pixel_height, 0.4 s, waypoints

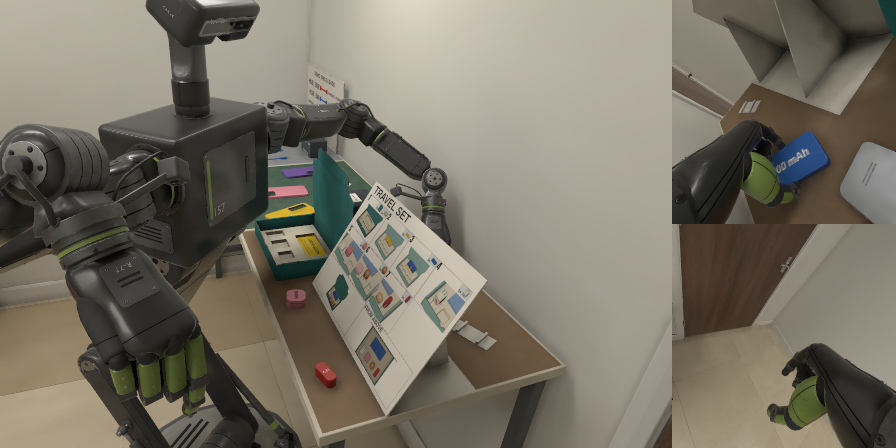R -139 349 318, -1 100 0, 79 1 -62, 30, tips 15 16 124, 15 78 125, 6 44 75, -10 40 66, -21 39 60. L 271 661 1048, 0 100 -1, 4 1 100, 34, tips 15 -13 124, 15 -81 125, 6 -44 68, -10 -40 60, -21 -40 55. Base. Camera 680, 3 47 88, 100 -6 0

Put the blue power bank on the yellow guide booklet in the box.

R168385331500500500499t500500500i500500500m500500500r500500500l500500500 L424254048500500500485t501481497i502518497m500500496r500499498l500500497 B500500500
